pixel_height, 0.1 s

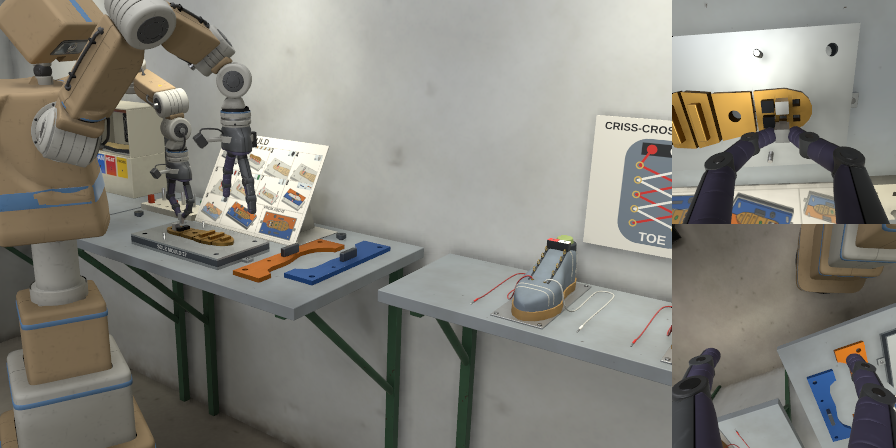R -196 338 1361, 0 100 0, -47 0 88, 126, tips 0 -74 146, 0 74 147. L -433 508 1880, 0 100 1, -78 0 63, 9, tips 0 11 145, 0 -14 146. Base. Camera 593, 0 28 96, 100 0 0

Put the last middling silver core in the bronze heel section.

R238197255500500500500 L180212083500498500491t500485492i500524488 B500500500
